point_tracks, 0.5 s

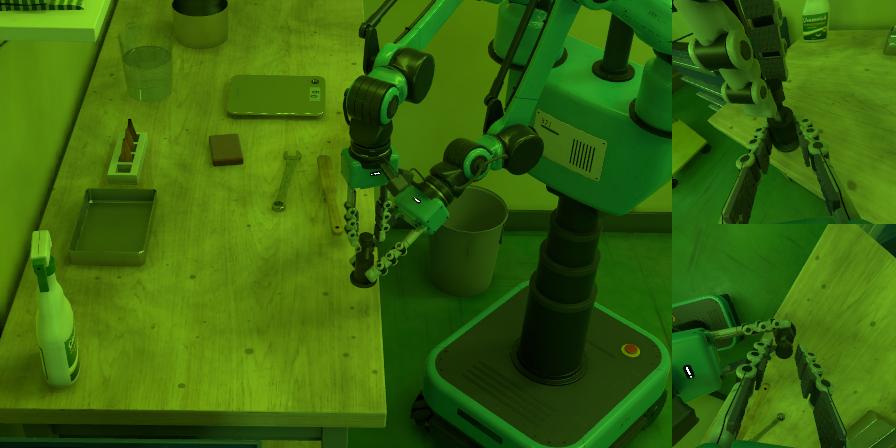R 51 12 1805, -2 79 61, -94 19 -27, 34. L 55 69 1855, -69 71 -14, -63 -49 61, 30. Camera 1275, 2 -79 -61
0: (368.2, 171.8, 1.731)
1: (380.7, 227.3, 1.812)
2: (350.4, 233.5, 1.797)
10: (414.1, 213.5, 1.871)
11: (357.8, 255.5, 1.870)
12: (376.3, 270.3, 1.840)

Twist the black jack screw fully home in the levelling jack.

0: (368.5, 171.6, 1.731)
1: (365.3, 220.4, 1.826)
2: (366.2, 240.4, 1.783)
10: (414.4, 213.0, 1.871)
11: (359.7, 256.4, 1.867)
12: (374.7, 268.4, 1.842)
